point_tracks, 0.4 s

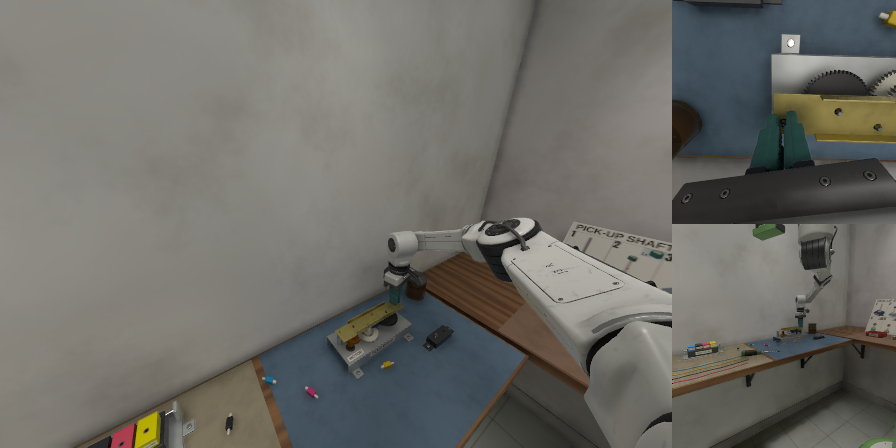R 210 270 799, 0 93 37, -69 27 -67, 9. Base. Camera 1531, 0 -93 -37
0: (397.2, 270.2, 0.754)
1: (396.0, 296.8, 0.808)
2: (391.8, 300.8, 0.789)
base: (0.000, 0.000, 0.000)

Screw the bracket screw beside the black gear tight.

0: (397.2, 270.1, 0.754)
1: (395.9, 297.6, 0.804)
2: (391.8, 299.6, 0.794)
